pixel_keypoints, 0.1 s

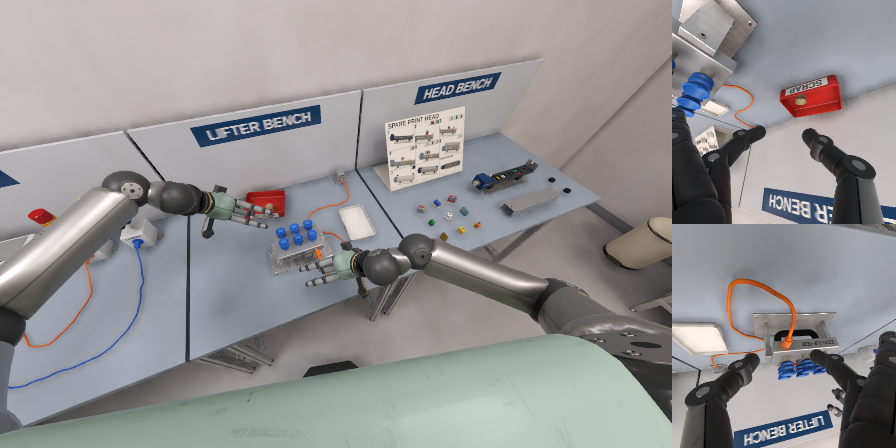R -6 109 679, -44 8 90, -82 38 -43, 58, tips 0 -38 145, 23 101 131, 0 38 146, -23 101 130. L -303 -48 730, 26 5 96, -91 -33 26, 41, tips 0 30 145, 23 -103 129, 0 -29 147, -23 -103 129. Base. Camera 756, 0 -61 -79

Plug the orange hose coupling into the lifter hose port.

R522558485511543489488565482t500499500i500501499m500501500r500501499 L378469499399471501415482498t500500500i500500500m500500500r500500500
